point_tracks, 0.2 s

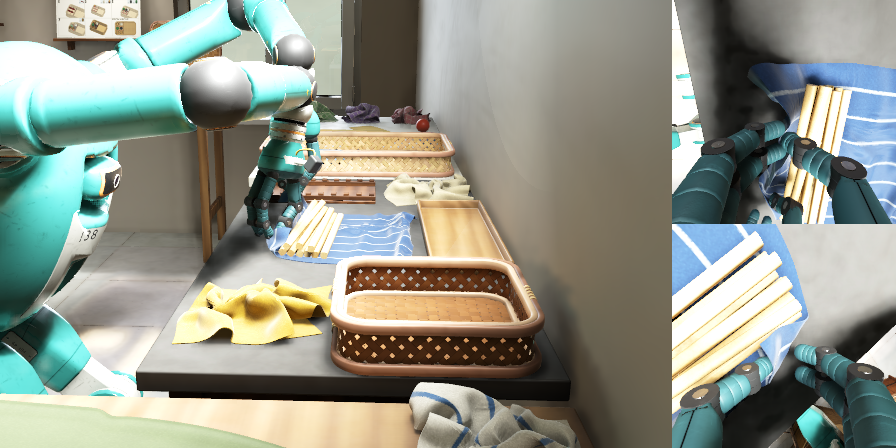R -106 7 1277, -16 98 7, -63 -5 -77, 19, tips 0 -19 145, 12 18 147, -12 18 146. L -74 -69 1401, 0 96 27, 99 3 -10, 0, tips 0 6 146, 12 -7 147, -12 -5 147. Base. Camera 391, 0 -96 -27
0: (282.7, 155.9, 1.269)
1: (279.4, 227.9, 1.292)
2: (262.9, 226.7, 1.262)
3: (0.000, -0.019, 0.145)
4: (0.012, 0.018, 0.147)
5: (-0.012, 0.018, 0.146)
10: (293.8, 119.3, 1.368)
11: (300.1, 185.1, 1.400)
12: (289.2, 184.8, 1.402)
13: (0.000, 0.006, 0.146)
14: (0.012, -0.007, 0.147)
15: (-0.012, -0.005, 0.147)
base: (0.000, 0.000, 0.000)

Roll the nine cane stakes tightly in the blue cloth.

0: (282.7, 156.3, 1.268)
1: (278.9, 228.0, 1.292)
2: (264.8, 227.4, 1.266)
3: (0.000, -0.015, 0.144)
4: (0.012, 0.015, 0.146)
5: (-0.012, 0.015, 0.145)
10: (293.8, 119.2, 1.368)
11: (300.1, 185.0, 1.400)
12: (289.2, 184.7, 1.402)
13: (0.000, -0.013, 0.136)
14: (0.012, 0.007, 0.140)
15: (-0.012, 0.008, 0.140)
